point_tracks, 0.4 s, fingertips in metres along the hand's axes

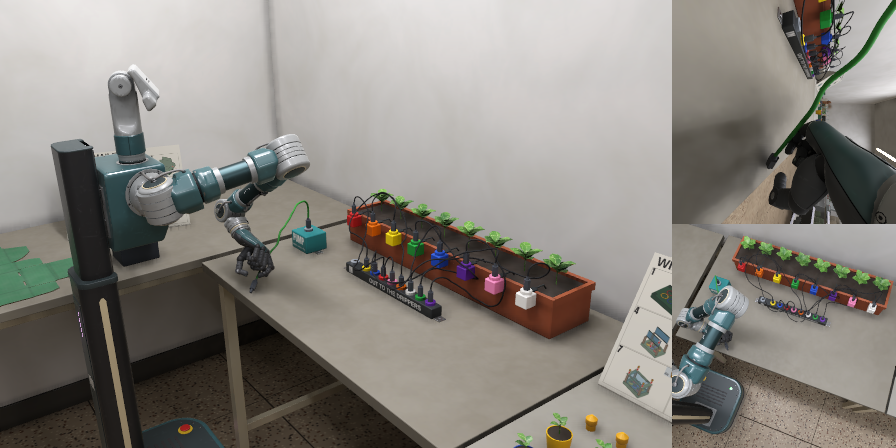R -238 153 1886, -15 93 -33, 96 6 -27, 17, tips 17 24 106, 17 69 108, 7 43 74, -10 41 66, -21 39 59. Base. Camera 836, -4 -93 -35
0: (258.8, 237.3, 1.926)
1: (244.8, 276.5, 1.891)
2: (256.9, 277.5, 1.881)
3 thumb: (0.017, 0.024, 0.106)
4 index: (0.017, 0.069, 0.108)
5 middle: (0.007, 0.043, 0.074)
6 ring: (-0.010, 0.041, 0.066)
7 little: (-0.021, 0.039, 0.059)
base: (0.000, 0.000, 0.000)

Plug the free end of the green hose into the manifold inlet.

0: (258.1, 237.8, 1.912)
1: (245.4, 278.4, 1.891)
2: (257.4, 279.6, 1.880)
6 ring: (-0.010, 0.041, 0.067)
